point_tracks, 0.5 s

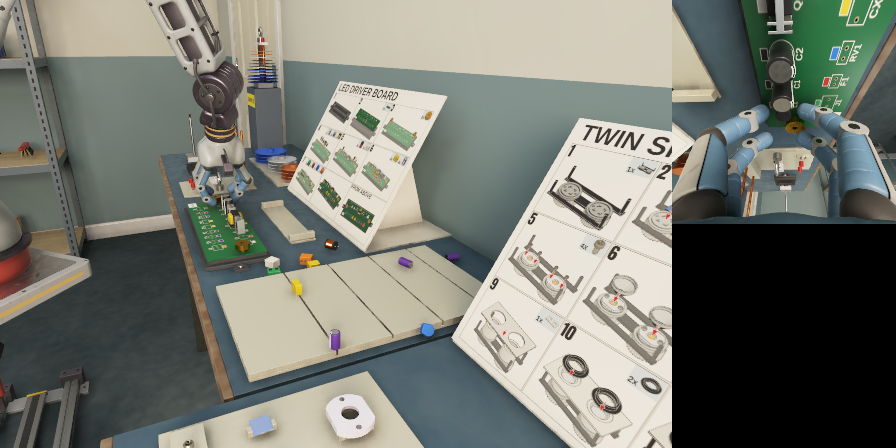R -252 -68 977, -15 73 67, -92 15 -37, 30, tips 18 -23 146, 18 23 146, -18 22 146, -18 -22 146. Base. Camera 339, 0 -93 -37
0: (219.8, 146.5, 0.897)
1: (232.6, 190.9, 0.987)
2: (209.7, 193.8, 0.968)
3: (0.018, -0.023, 0.146)
4: (0.018, 0.023, 0.146)
5: (-0.018, 0.022, 0.146)
6: (-0.018, -0.022, 0.146)
base: (0.000, 0.000, 0.000)

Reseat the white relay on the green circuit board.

0: (222.2, 129.7, 0.861)
1: (234.3, 177.0, 0.951)
2: (210.5, 179.9, 0.931)
3: (0.018, -0.024, 0.146)
5: (-0.018, 0.023, 0.146)
